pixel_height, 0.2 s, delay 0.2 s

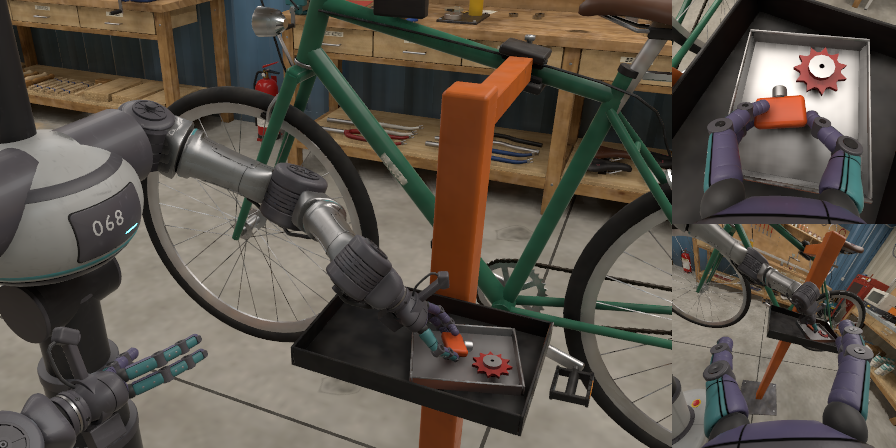R -171 398 503, 52 7 85, 79 -42 -45, 83, tips 0 -50 96, 8 49 97, -8 49 97. L 146 540 700, 71 70 4, -4 10 -99, 33, tips 0 23 96, 8 -17 96, -8 -26 97. Camera 560, 0 46 89, 100 1 0

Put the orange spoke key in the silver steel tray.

R159352163 L448343018500500500486t500497499i500499500m500505499
